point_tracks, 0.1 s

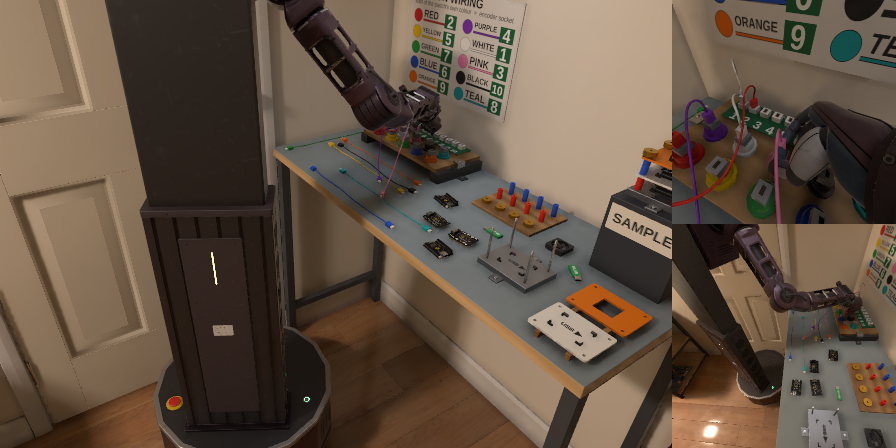R 242 -278 1520, -34 46 82, 80 -31 51, 3, tips 16 27 90, 16 48 91, 5 38 53, -8 36 47, -19 35 43. Base. Camera 1446, 1 -85 -53
0: (436.4, 103.3, 1.422)
1: (413.4, 130.5, 1.515)
2: (419.0, 128.8, 1.526)
3: (0.016, 0.027, 0.090)
4: (0.016, 0.048, 0.091)
5: (0.005, 0.038, 0.053)
6: (-0.008, 0.036, 0.047)
7: (-0.019, 0.035, 0.043)
base: (0.000, 0.000, 0.000)

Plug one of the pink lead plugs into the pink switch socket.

0: (436.7, 105.5, 1.426)
1: (413.2, 132.0, 1.518)
2: (418.0, 130.5, 1.529)
3: (0.018, 0.052, 0.074)
4: (0.020, 0.027, 0.074)
6: (-0.008, 0.036, 0.046)
